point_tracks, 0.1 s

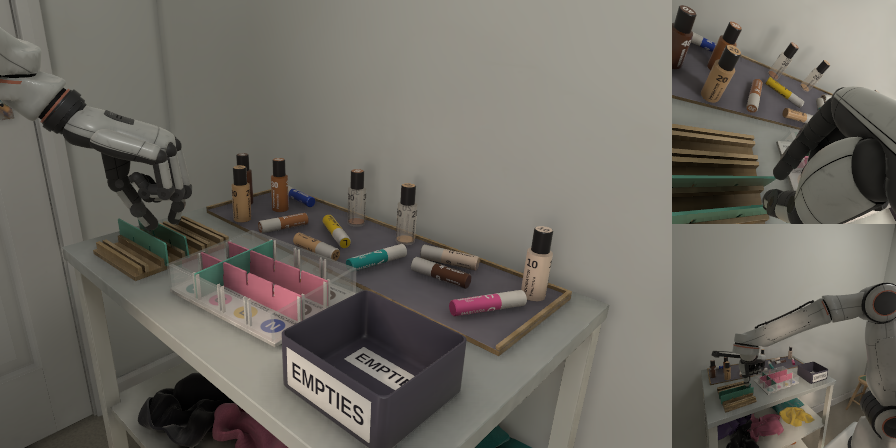R -274 -13 854, 13 89 43, 95 -24 19, 3, tips 21 49 177, 23 84 178, 9 62 105, -14 58 93, -31 55 85. Base. Camera 1200, 1 -92 -38
0: (138.5, 141.6, 0.803)
1: (153.1, 216.5, 0.852)
2: (168.0, 213.0, 0.857)
3: (0.021, 0.049, 0.177)
4: (0.023, 0.084, 0.178)
5: (0.009, 0.062, 0.105)
6: (-0.014, 0.058, 0.093)
7: (-0.031, 0.055, 0.085)
base: (0.000, 0.000, 0.000)

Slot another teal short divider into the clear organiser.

0: (128.8, 140.2, 0.808)
1: (143.7, 214.1, 0.860)
2: (158.0, 210.0, 0.867)
5: (0.008, 0.062, 0.105)
7: (-0.030, 0.055, 0.085)
